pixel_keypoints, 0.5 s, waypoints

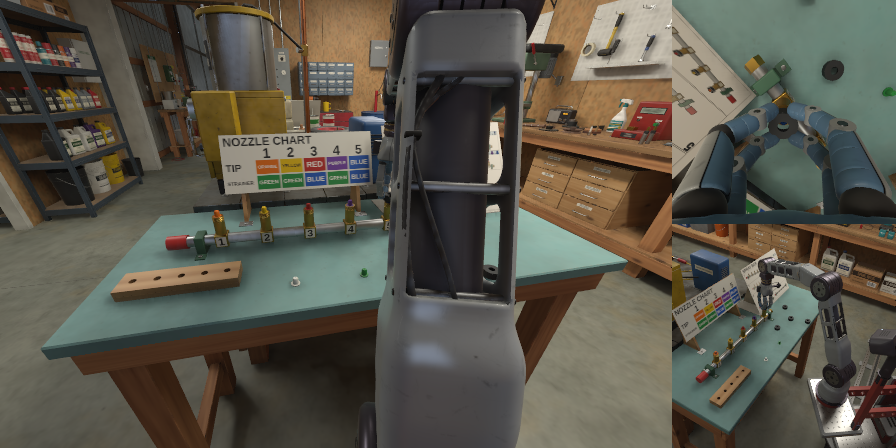R 144 -81 694, 0 89 46, -41 42 -81, 9, tips 19 -13 145, 18 12 146, -18 12 145, -18 -13 146. Base. Head -47 27. Camera 366, 0 -89 -46

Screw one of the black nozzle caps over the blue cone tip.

R557391507553457502551460512t499508497i502485493m502487494r502516493 B500500500
